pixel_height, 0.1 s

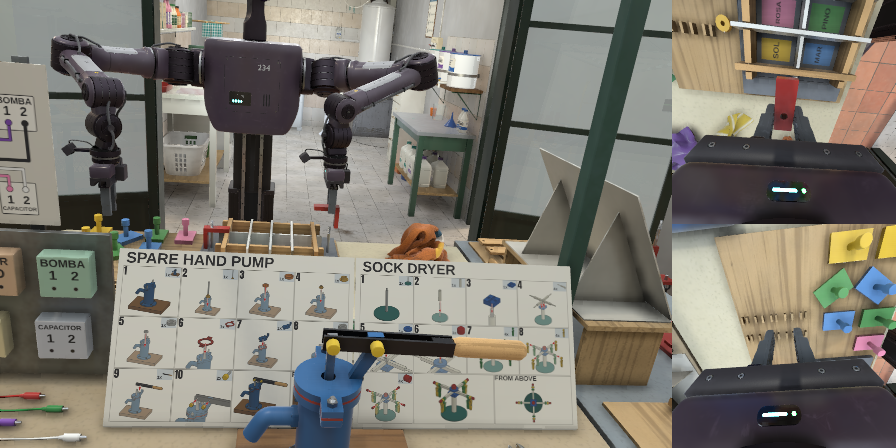R -527 470 1293, 1 100 1, -9 -1 100, 27. L 26 487 1491, 0 100 0, -10 0 100, 26. Base. Camera 664, 3 34 94, 100 -8 0

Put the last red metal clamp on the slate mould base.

R108207194500500501500 L331211163500501500475 B500500500
